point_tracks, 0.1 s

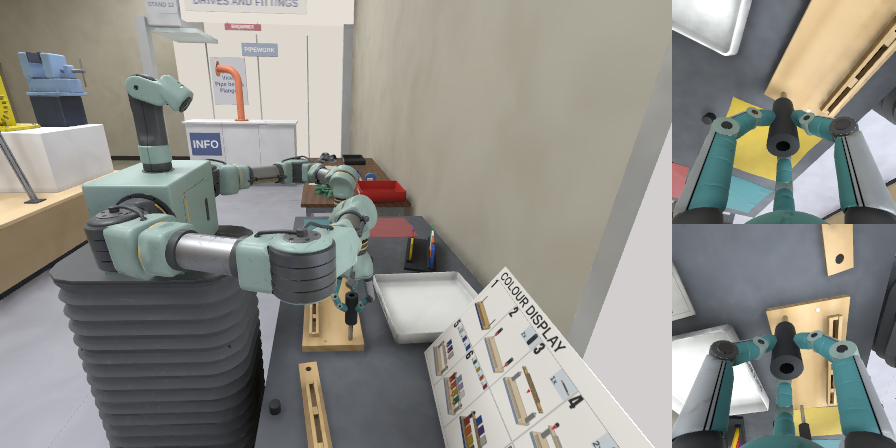R 41 200 812, -1 93 37, -80 -23 56, 23, tips 0 -18 145, 18 11 146, -17 11 145. L 22 83 1110, -1 93 37, -46 32 -83, 23, tips 0 18 146, 16 -10 145, -19 -11 146. Base. Camera 617, 1 -93 -37
0: (353.1, 260.5, 0.768)
1: (358.8, 306.5, 0.800)
2: (344.4, 300.0, 0.824)
3: (0.000, -0.018, 0.145)
4: (0.018, 0.011, 0.146)
5: (-0.017, 0.011, 0.145)
10: (342.2, 214.1, 1.066)
11: (338.6, 249.7, 1.092)
12: (344.2, 244.9, 1.128)
13: (0.000, 0.018, 0.146)
14: (0.016, -0.010, 0.145)
15: (-0.019, -0.011, 0.146)
base: (0.000, 0.000, 0.000)

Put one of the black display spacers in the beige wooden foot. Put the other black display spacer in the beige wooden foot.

0: (353.1, 263.5, 0.771)
1: (356.2, 308.0, 0.808)
2: (346.8, 303.8, 0.824)
3: (0.000, 0.006, 0.133)
4: (-0.013, -0.007, 0.123)
5: (0.014, -0.003, 0.125)
10: (341.9, 216.3, 1.068)
11: (339.3, 250.9, 1.101)
12: (343.0, 247.6, 1.125)
13: (-0.001, -0.006, 0.132)
14: (-0.012, 0.004, 0.126)
15: (0.013, 0.009, 0.122)
